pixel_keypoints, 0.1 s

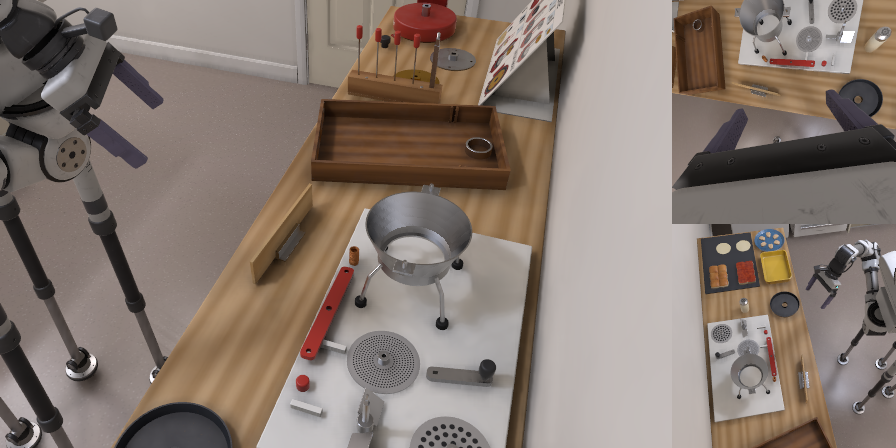R -249 -126 759, 55 54 63, 3 74 -67, 110. Base. Camera 1671, 0 -73 -69

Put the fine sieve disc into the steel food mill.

R231253500 B516466500
